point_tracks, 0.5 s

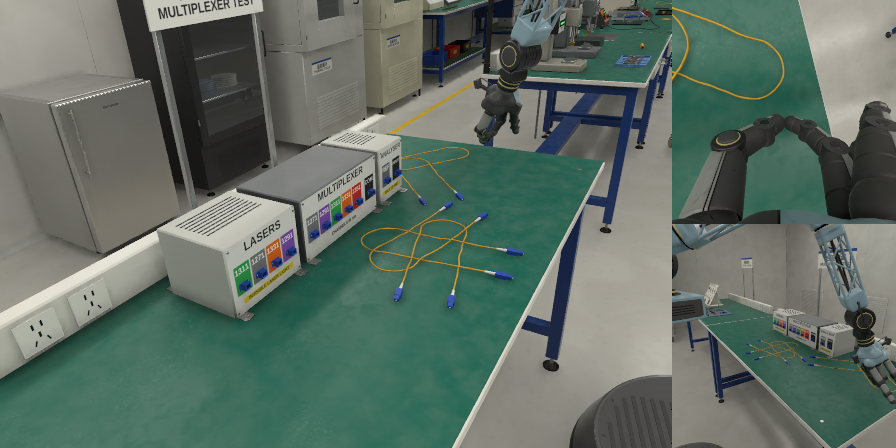R 466 -271 1594, -12 67 73, 78 -39 49, 0, tips 0 -11 175, 30 111 168, 0 9 178, -30 110 169. Camera 585, -7 -89 -46
0: (499.1, 102.5, 1.506)
1: (483.5, 136.3, 1.589)
2: (487.6, 134.3, 1.598)
3: (0.000, -0.011, 0.175)
4: (0.030, 0.111, 0.168)
5: (0.000, 0.009, 0.178)
6: (-0.030, 0.110, 0.169)

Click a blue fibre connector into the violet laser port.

0: (498.5, 109.4, 1.516)
1: (483.1, 142.6, 1.598)
2: (487.1, 140.6, 1.608)
3: (0.000, -0.009, 0.175)
4: (0.030, 0.116, 0.164)
5: (0.000, 0.006, 0.177)
6: (-0.030, 0.116, 0.164)
